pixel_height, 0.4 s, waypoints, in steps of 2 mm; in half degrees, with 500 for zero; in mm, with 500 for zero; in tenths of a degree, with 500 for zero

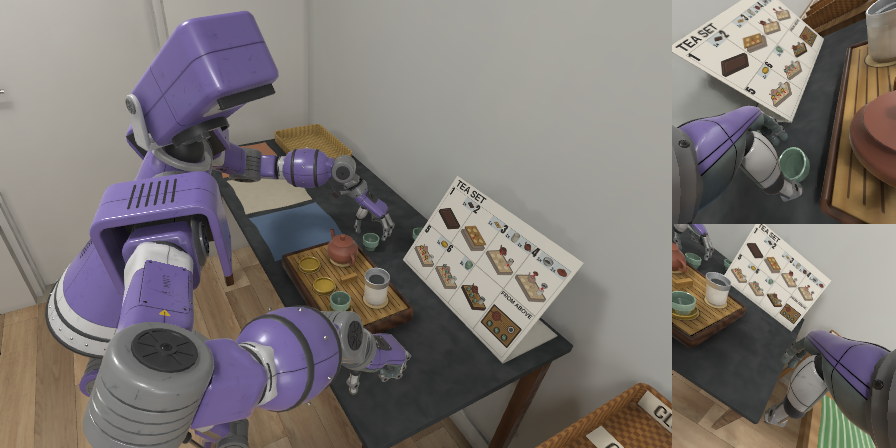R 94 698 489, -1 100 0, 86 1 52, 74, tips 15 2 125, 23 92 126, 6 91 125, -10 40 66. L 138 814 1087, 0 100 0, -95 0 32, 68, tips 15 -5 125, 24 -88 126, 6 -89 126, -10 -40 66. Base. Camera 1636, 2 59 81, 100 -3 0

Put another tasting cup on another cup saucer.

R373376469500500500501t500500500m500500500r500501499 L370237399500500500499t500500500i500500500m500500500r500500500 B500500500
